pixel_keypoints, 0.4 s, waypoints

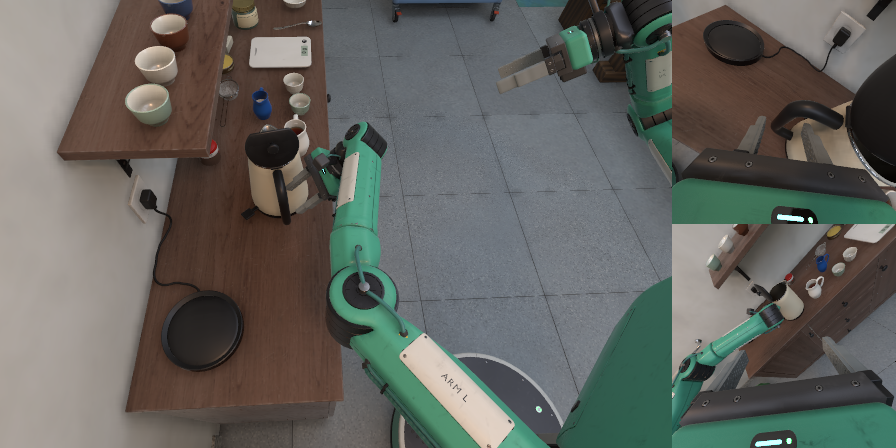R 300 -260 666, -80 25 54, 36 -52 78, 110. L -92 -61 879, -73 50 47, -40 -87 29, 53. Camera 885, 2 -50 -86

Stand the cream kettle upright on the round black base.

R745229500667293500668270500 L479437530438459528450497528
